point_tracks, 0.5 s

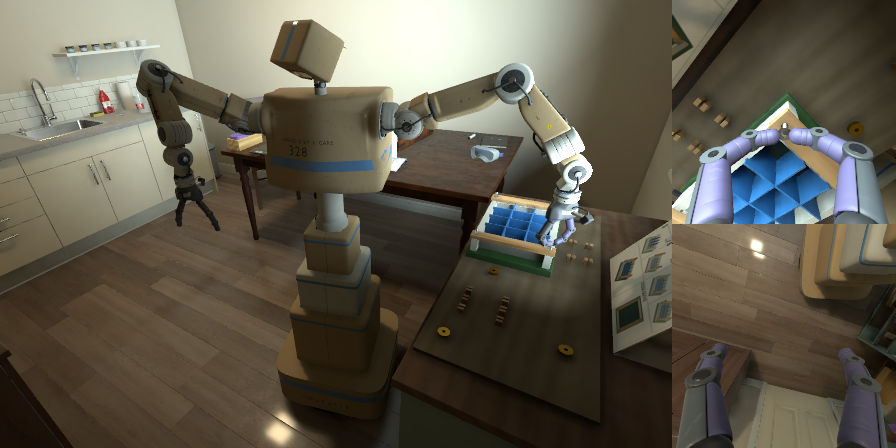R -459 3 1194, 6 87 50, 96 9 -28, 126, tips 0 -74 146, 0 74 147. L 624 62 1036, 6 87 49, -95 20 -24, 9, tips 0 14 130, 0 -12 130. Base. Camera 713, -6 -87 -49
0: (187.3, 191.1, 1.134)
1: (178.5, 221.9, 1.214)
2: (215.7, 226.1, 1.173)
3: (0.000, -0.074, 0.146)
4: (0.000, 0.074, 0.147)
10: (561.8, 207.5, 0.978)
11: (547.4, 245.6, 1.033)
12: (555.5, 243.4, 1.040)
13: (0.000, 0.014, 0.130)
14: (0.000, -0.012, 0.130)
base: (0.000, 0.000, 0.000)

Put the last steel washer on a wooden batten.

0: (187.3, 191.1, 1.135)
1: (178.5, 221.9, 1.214)
2: (215.7, 226.1, 1.173)
10: (560.0, 212.9, 0.986)
11: (547.0, 250.0, 1.043)
12: (552.6, 248.5, 1.048)
13: (0.000, 0.011, 0.128)
14: (0.000, -0.008, 0.128)
